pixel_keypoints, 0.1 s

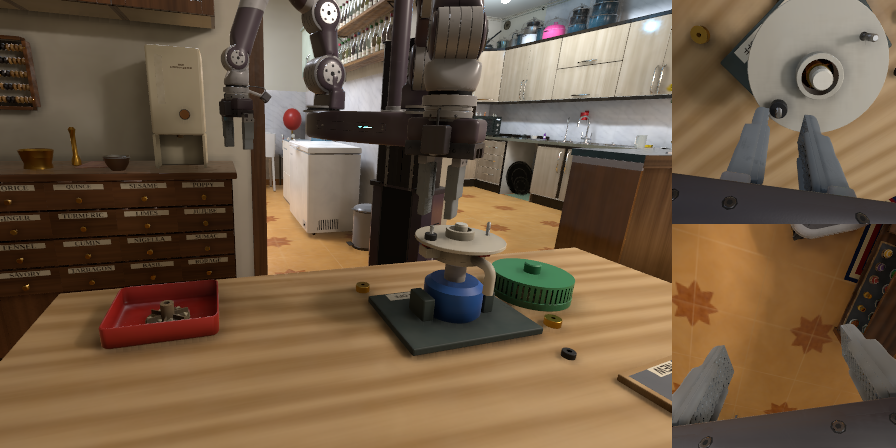R -279 -230 1063, -3 96 28, 69 22 -69, 94. L 146 -24 532, -3 96 28, 82 18 -54, 27. Base. Camera 305, 3 -96 -27

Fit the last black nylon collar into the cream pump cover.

R400314500 L636335470642473472608465473 B500500500
